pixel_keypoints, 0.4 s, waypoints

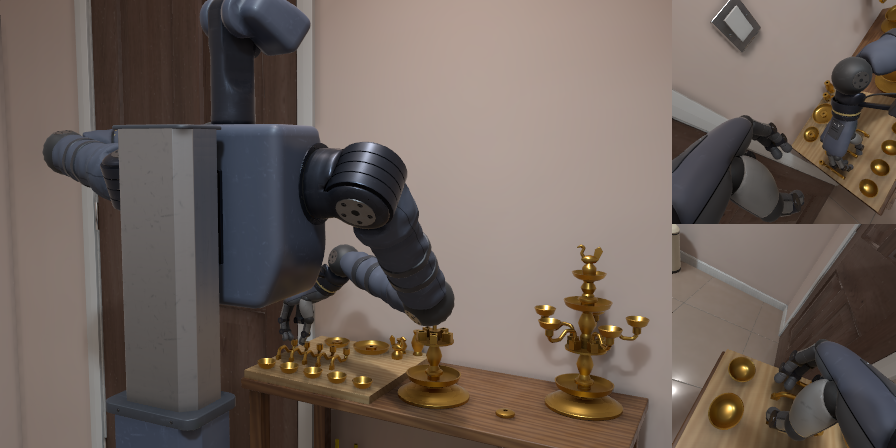R -95 261 1600, -13 99 3, -75 -12 64, 29, tips 15 23 124, 23 68 126, 6 67 125, -10 40 66, -22 39 60. L -176 0 1598, -1 99 11, -84 6 -54, 47, tips 15 -16 124, 24 -78 126, 7 -77 125, -10 -40 66, -22 -39 59. Base. Camera 529, 0 -99 -12

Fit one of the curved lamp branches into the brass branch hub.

R450587534453663540440659532t500506500i500495500m500496499r500501499l500500500 L423421500411500501435497499i500500500m500500500r500500499l500500500 B500500500
